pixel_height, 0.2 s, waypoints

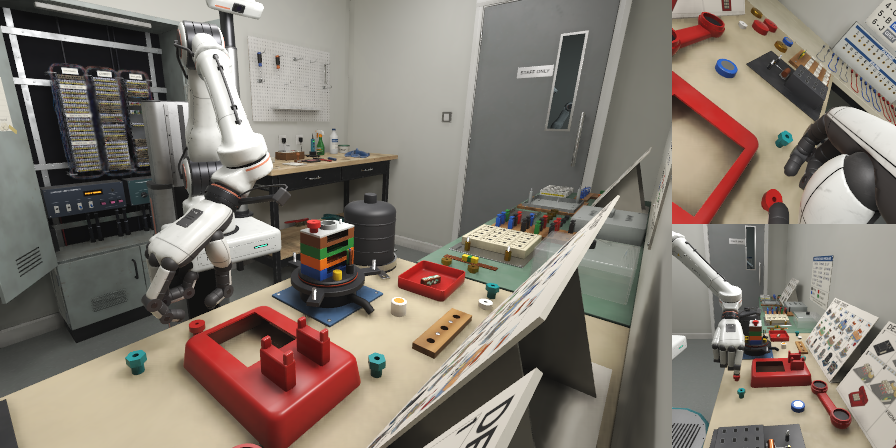R -240 320 527, -3 100 -2, -62 -3 -78, 21, tips 24 37 155, 24 96 157, 9 62 105, -14 57 94, -30 55 84. Base. Camera 361, 0 29 96, 100 -1 0

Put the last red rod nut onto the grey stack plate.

R194315038500500500499t500500500m500500500r500500500l500500500 B500500500
